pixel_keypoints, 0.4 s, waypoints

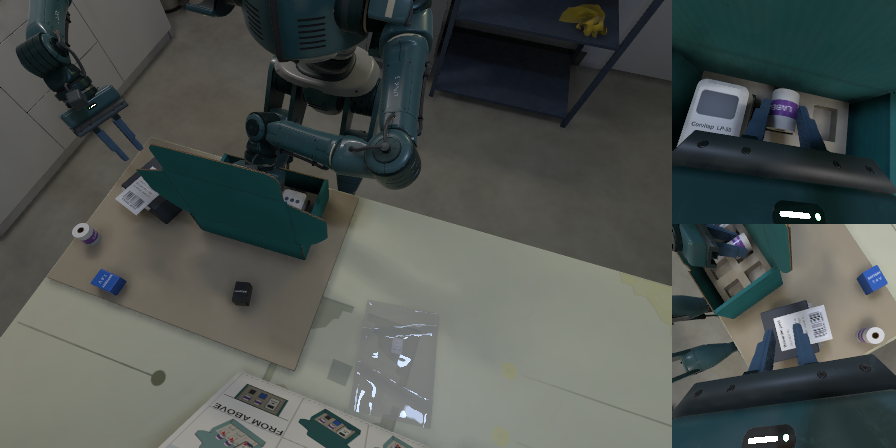R -441 -158 784, 40 69 61, -63 68 -36, 26. L -192 -17 854, -19 90 39, -95 -27 15, 36. Base. Camera 810, -1 -46 -89

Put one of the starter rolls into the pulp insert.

R249314500 L426415520405483512432495509 B500500500
